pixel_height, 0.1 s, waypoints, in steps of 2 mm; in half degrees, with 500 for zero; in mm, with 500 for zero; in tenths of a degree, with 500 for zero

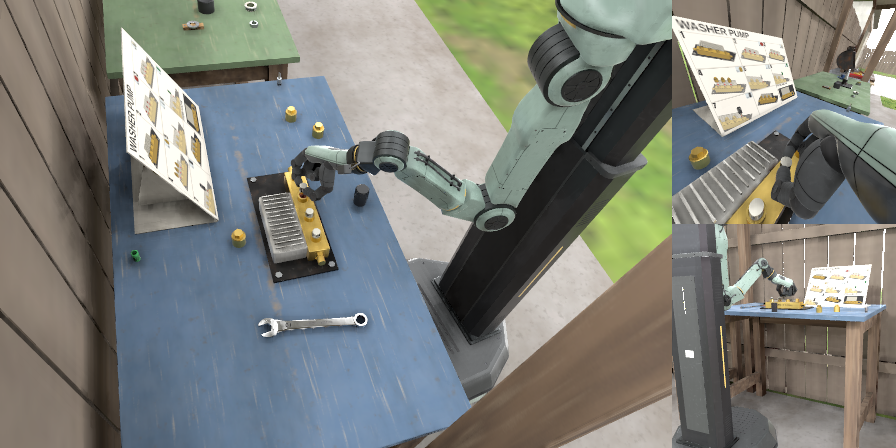R 16 890 757, -40 89 -23, -58 -5 81, 4, tips 22 40 128, 24 72 130, 8 54 76, -14 51 68. Base. Camera 1817, 9 80 60, 99 -11 0

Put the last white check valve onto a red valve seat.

R301191460500500500496t501504498i501495498m500500500r500500500 B499500500
